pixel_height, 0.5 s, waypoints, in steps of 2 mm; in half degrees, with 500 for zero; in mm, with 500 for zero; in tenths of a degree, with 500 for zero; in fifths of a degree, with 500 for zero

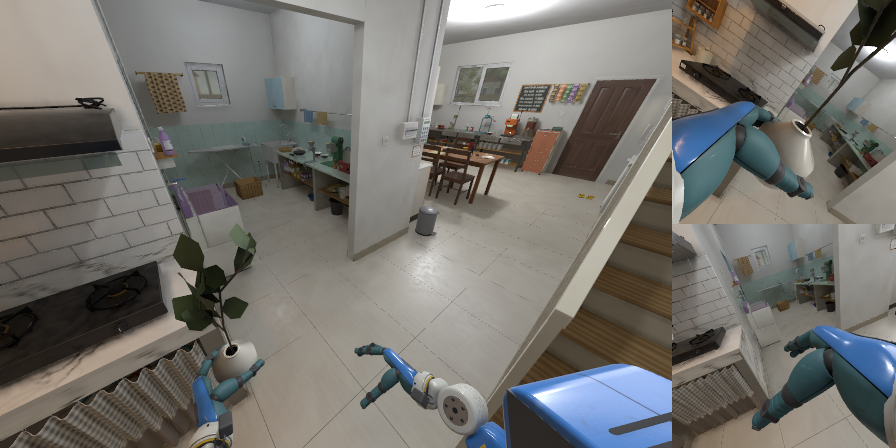R 65 604 295, -84 55 -1, -1 0 100, 96, tips 15 -12 123, 21 106 124, 4 106 125. L -221 516 289, 31 22 92, 95 1 -32, 79, tips 15 6 125, 21 -89 125, 4 -87 125. Base. Head -18 30. Camera 1747, 0 50 87, 100 0 0

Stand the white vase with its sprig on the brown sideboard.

R361374571500500500500 L237356616500500500485t502471503i499519499m501510499 B492478447 E501500
